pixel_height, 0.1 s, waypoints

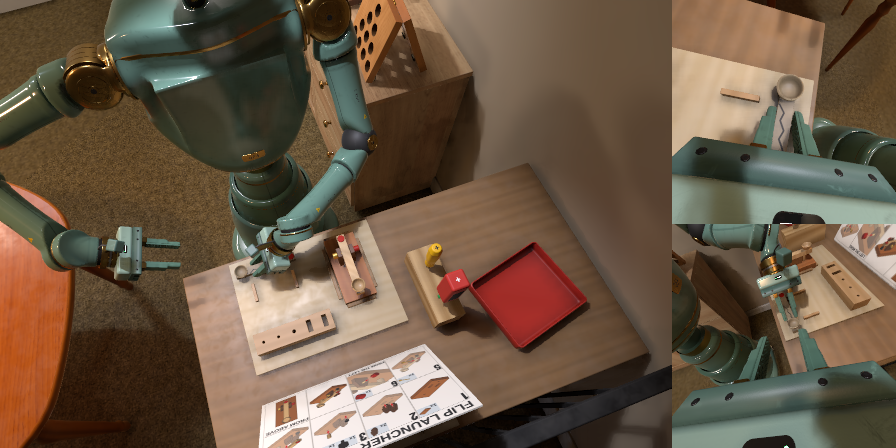R -414 902 330, 81 57 14, 17 0 -98, 41. L -254 1051 347, -59 78 -21, -32 1 95, 23. Base. Camera 1078, -4 91 41, 100 4 0

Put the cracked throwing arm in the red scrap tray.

R174255176500500500500 L256267026500501499477 B500500500
